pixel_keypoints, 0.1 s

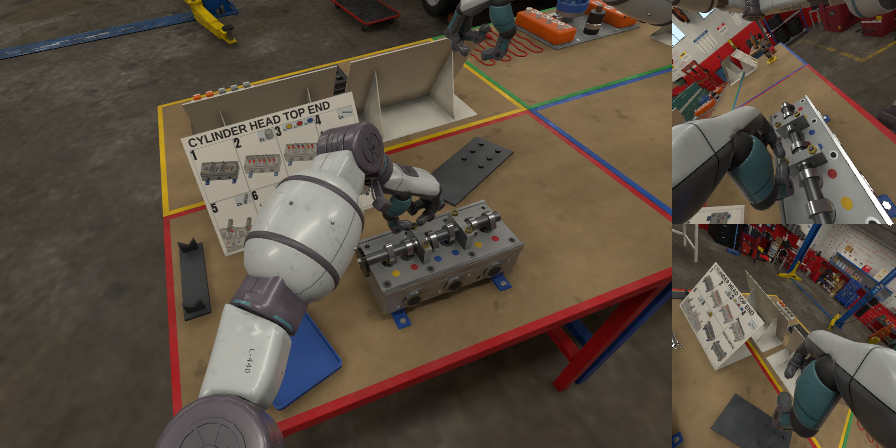R 290 -348 812, 10 67 73, -74 -45 51, 13, tips 24 35 134, 26 82 135, 9 55 92. L 157 3 795, 9 67 74, -90 37 -22, 1, tips 24 -42 134, 27 -74 136, 9 -54 93. Base. Camera 752, -9 -67 -73

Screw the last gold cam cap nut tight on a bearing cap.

R648156500645254498629247502t500500500i500501500m500500500 L579435499572502500579499498t500499500i501504500m500500500
